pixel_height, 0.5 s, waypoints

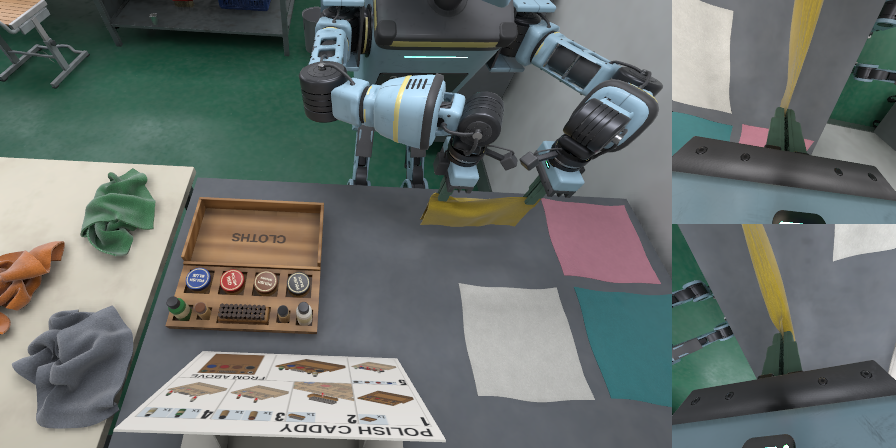R 268 586 468, 0 100 -1, -4 -1 -100, 2. L 469 585 465, -1 100 0, 3 0 100, 2. Base. Camera 770, 4 84 54, 100 -4 0

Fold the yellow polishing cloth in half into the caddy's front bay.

R442193184500500500498 L530197184500500500498 B508428500
